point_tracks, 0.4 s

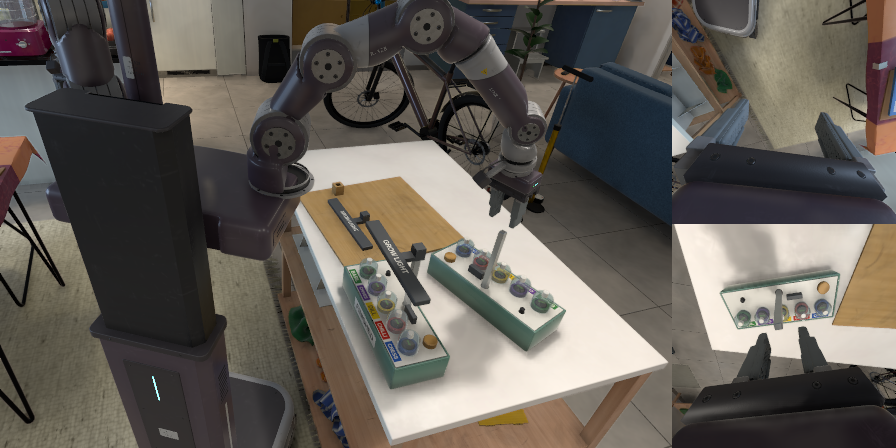R 365 -19 984, 8 74 66, -62 -48 62, 41. L -686 -322 1243, -6 81 58, -97 -18 14, 94. Base. Camera 803, 6 -81 -58
0: (514.2, 168.4, 0.905)
1: (516.4, 220.9, 0.966)
2: (492.5, 207.7, 1.003)
10: (71.5, 60.3, 1.173)
11: (64.8, 102.2, 1.251)
12: (102.4, 108.1, 1.235)
base: (0.000, 0.000, 0.000)

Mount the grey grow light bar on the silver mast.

0: (477.8, 142.0, 0.960)
1: (479.2, 194.8, 1.017)
2: (458.6, 182.7, 1.056)
10: (71.5, 60.4, 1.174)
11: (64.9, 102.3, 1.252)
12: (102.4, 108.1, 1.236)
